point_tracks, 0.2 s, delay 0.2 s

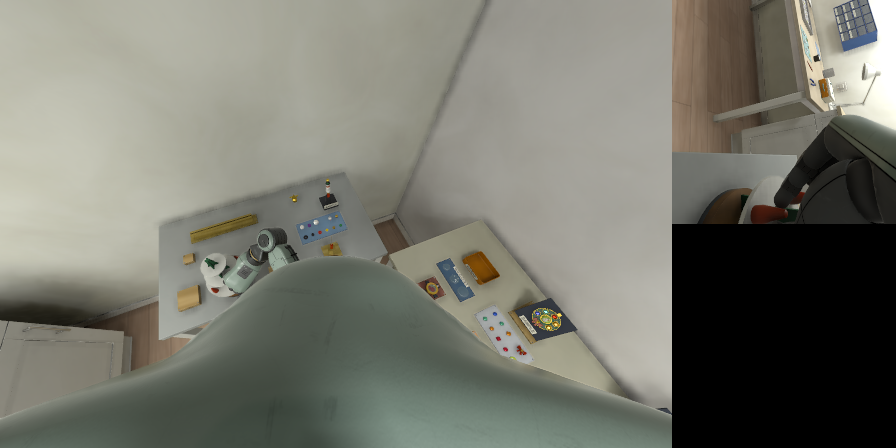R -353 205 817, -51 23 83, -45 74 -49, 7, tips 19 37 148, 21 72 150, 8 53 77, -14 51 68. Base. Camera 1718, 0 -49 -87
0: (244.2, 278.0, 0.718)
1: (240.7, 275.9, 0.824)
2: (235.9, 282.2, 0.811)
3: (0.019, 0.037, 0.148)
4: (0.021, 0.072, 0.150)
5: (0.008, 0.053, 0.077)
6: (-0.014, 0.051, 0.068)
base: (0.000, 0.000, 0.000)

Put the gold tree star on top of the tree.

0: (244.4, 277.8, 0.713)
1: (241.2, 275.3, 0.819)
2: (235.6, 282.6, 0.804)
3: (0.019, 0.035, 0.148)
4: (0.021, 0.076, 0.150)
5: (0.008, 0.054, 0.086)
6: (-0.013, 0.048, 0.079)
